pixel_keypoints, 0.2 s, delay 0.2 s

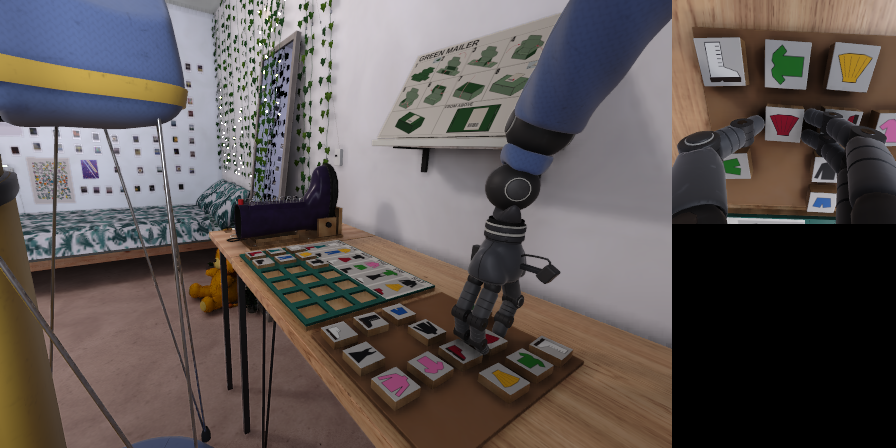R 273 197 555, -3 97 24, -85 10 -51, 50, tips 0 -38 176, 15 35 178, -15 35 178. Camera 1083, 4 -97 -23

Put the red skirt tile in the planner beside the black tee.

R660569499660655497638669503t500505500i500496501m500496500
